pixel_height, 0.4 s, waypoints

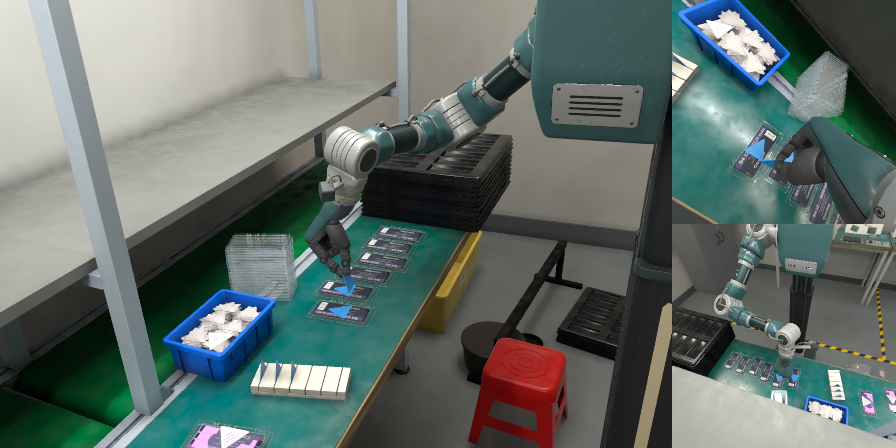R -18 520 927, 35 93 -13, -87 38 33, 0, tips 15 41 124, 16 53 126, 6 45 65, -10 42 58, -22 41 52. Base. Camera 598, -2 42 91, 100 6 0

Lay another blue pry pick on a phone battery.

R354249070495512478501t501507498i501493498m500500500r500500500l501499501 B500500500
